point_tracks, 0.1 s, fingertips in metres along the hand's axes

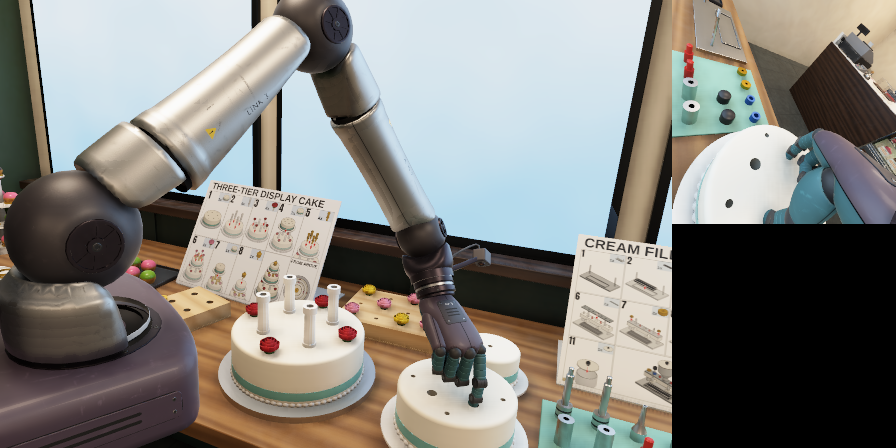R 181 244 738, -3 96 27, 35 27 -90, 43, tips 15 7 124, 16 86 126, 6 45 63, -10 41 57, -21 41 52. Base. Camera 1343, 4 -96 -28
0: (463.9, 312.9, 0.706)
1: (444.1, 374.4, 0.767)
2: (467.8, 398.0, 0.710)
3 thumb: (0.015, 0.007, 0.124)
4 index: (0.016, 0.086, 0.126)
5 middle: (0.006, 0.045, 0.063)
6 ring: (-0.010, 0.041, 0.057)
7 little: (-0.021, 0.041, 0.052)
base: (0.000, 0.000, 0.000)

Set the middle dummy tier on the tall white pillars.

0: (457.4, 266.6, 0.697)
1: (440.5, 334.9, 0.751)
2: (458.4, 350.5, 0.708)
3 thumb: (0.016, 0.026, 0.123)
4 index: (0.016, 0.068, 0.124)
5 middle: (0.006, 0.045, 0.062)
6 ring: (-0.010, 0.043, 0.056)
7 little: (-0.021, 0.041, 0.051)
